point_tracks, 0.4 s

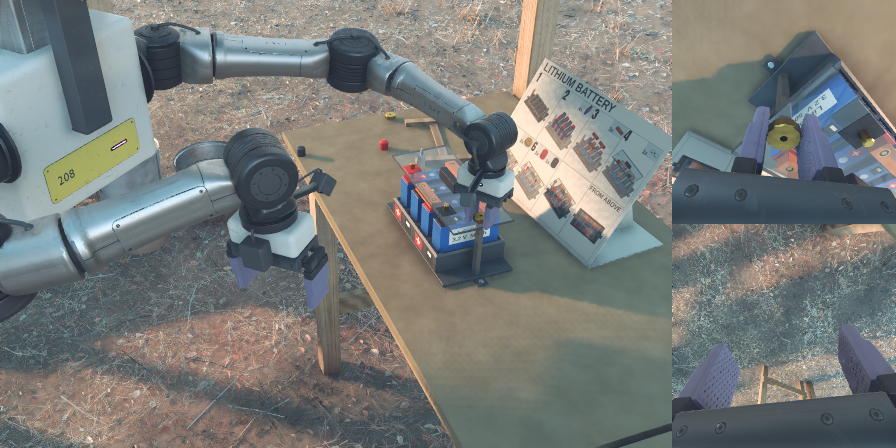R -69 74 971, 10 79 60, 88 21 -43, 94. L 277 -14 1459, 1 83 56, -79 -34 52, 29. Base. Camera 1843, -3 -81 -58
0: (266.2, 204.7, 0.899)
1: (243.7, 270.1, 0.996)
2: (319.6, 292.1, 0.947)
10: (486.4, 160.9, 1.392)
11: (468.7, 211.5, 1.472)
12: (491.2, 220.0, 1.447)
base: (0.000, 0.000, 0.000)

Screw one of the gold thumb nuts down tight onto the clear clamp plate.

0: (266.1, 204.9, 0.899)
1: (243.6, 270.3, 0.996)
2: (319.5, 292.3, 0.947)
10: (487.3, 162.5, 1.389)
11: (479.3, 213.2, 1.468)
12: (480.2, 219.2, 1.452)
